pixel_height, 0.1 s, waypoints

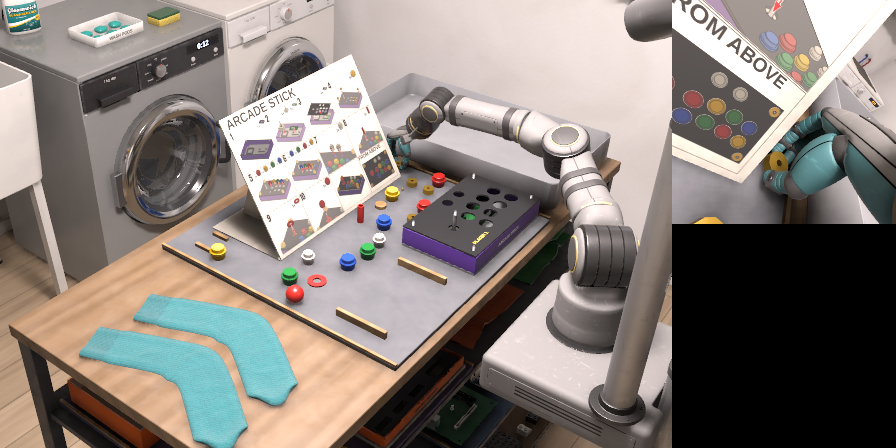R 154 995 1749, 0 100 0, -58 0 81, 17, tips 13 24 104, 18 54 105, 3 54 105. Base. Camera 1023, 0 55 83, 100 -1 0

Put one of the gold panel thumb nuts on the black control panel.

R413136093500471500485t501513497i499490497m500496499 B500500500
